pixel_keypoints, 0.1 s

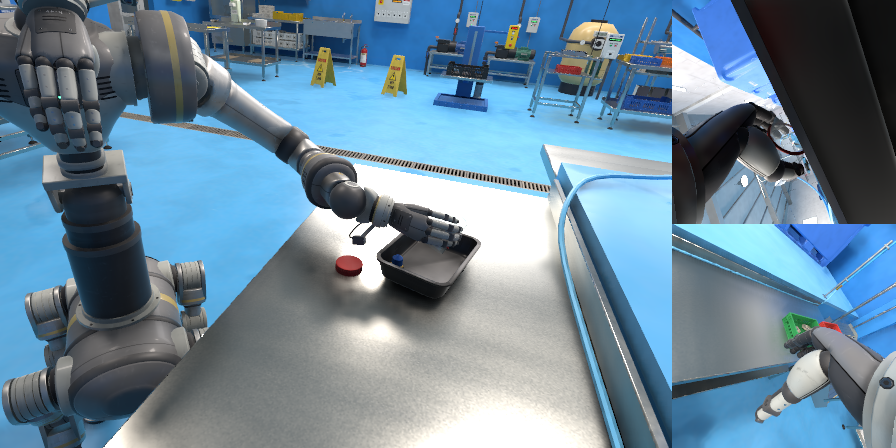R -268 -108 443, -7 87 48, 44 46 -77, 81, tips 13 -10 103, 18 89 104, 3 90 105, -11 90 102, -24 88 86. L 213 20 795, 88 13 45, -39 -34 86, 45, tips 13 -11 104, 18 -67 105, 3 -70 105, -10 -70 102, -23 -65 91. Camera 461, 7 -87 -48

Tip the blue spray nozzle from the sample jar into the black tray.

L557501500599507493615521509t500473493i500515498m500508499r501505500l500501500
